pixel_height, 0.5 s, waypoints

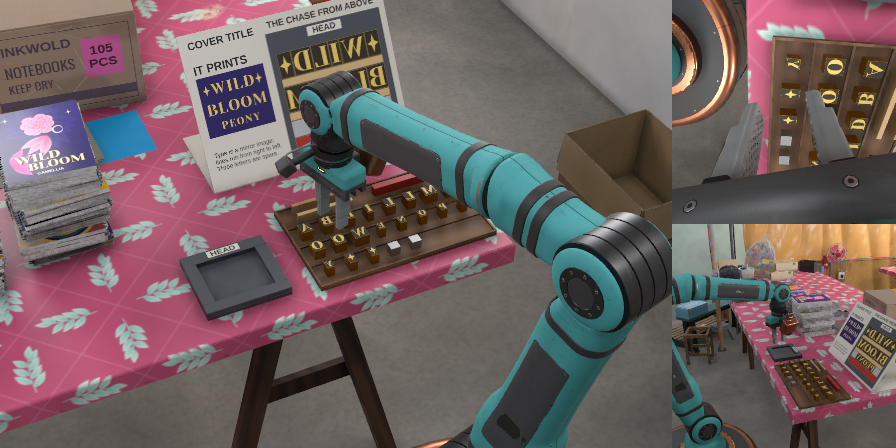R -13 1223 1400, -1 100 0, -66 0 75, 35. Camera 1378, 0 66 75, 100 1 0

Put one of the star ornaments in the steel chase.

R347214136500536499500
